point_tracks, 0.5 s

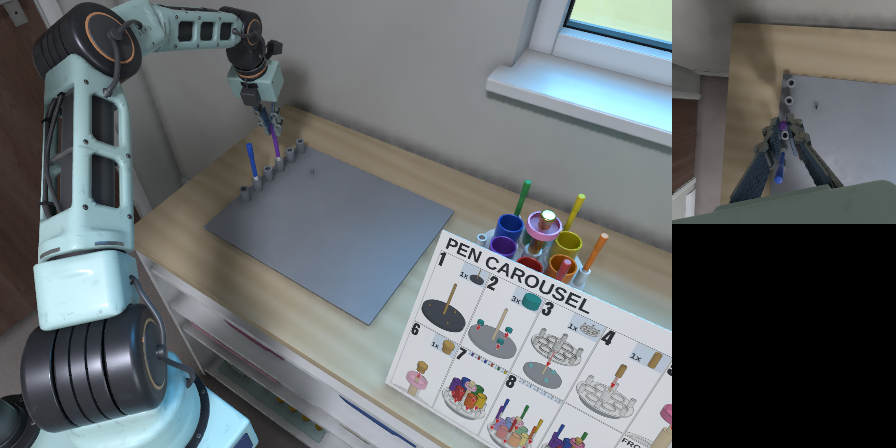R -147 -225 1123, 11 45 88, 97 16 -20, 12. Base. Camera 822, -4 -67 -74
0: (258.8, 89.4, 1.017)
1: (264.9, 124.8, 1.126)
2: (278.0, 126.5, 1.120)
base: (0.000, 0.000, 0.000)

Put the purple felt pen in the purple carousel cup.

0: (252.2, 47.8, 0.944)
1: (260.7, 89.8, 1.053)
2: (273.1, 91.3, 1.047)
